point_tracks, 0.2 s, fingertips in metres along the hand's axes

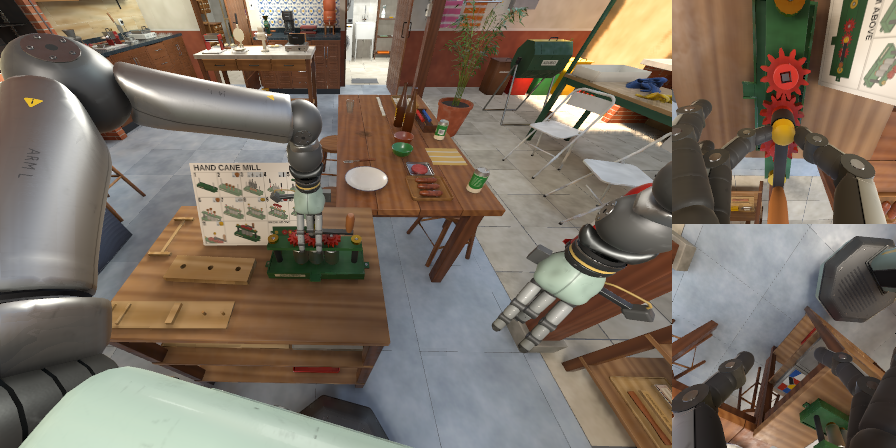R 390 160 456, 0 69 73, -75 48 -45, 61, tips 0 -40 145, 23 103 129, 0 38 147, -23 102 129. L -66 5 647, 0 66 75, 2 -75 66, 17, tips 0 18 144, 23 -77 145, 0 -17 145, -23 -81 144. Base. Camera 671, 0 -69 -72
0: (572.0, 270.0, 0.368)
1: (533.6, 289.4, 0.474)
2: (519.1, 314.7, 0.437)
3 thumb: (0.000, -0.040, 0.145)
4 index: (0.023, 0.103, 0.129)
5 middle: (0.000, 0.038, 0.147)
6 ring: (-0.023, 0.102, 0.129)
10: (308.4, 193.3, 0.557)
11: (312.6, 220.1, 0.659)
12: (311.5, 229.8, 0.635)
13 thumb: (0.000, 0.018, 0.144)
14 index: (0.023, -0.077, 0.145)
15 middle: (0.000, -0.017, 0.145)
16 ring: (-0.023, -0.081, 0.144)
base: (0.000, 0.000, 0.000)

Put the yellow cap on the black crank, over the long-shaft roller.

0: (571.9, 269.9, 0.368)
1: (533.5, 289.4, 0.474)
2: (519.1, 314.6, 0.437)
4 index: (0.023, 0.103, 0.128)
5 middle: (0.000, 0.039, 0.147)
10: (308.6, 193.2, 0.557)
11: (312.5, 221.9, 0.655)
12: (311.9, 227.7, 0.640)
13 thumb: (0.000, 0.008, 0.141)
15 middle: (0.000, -0.002, 0.140)
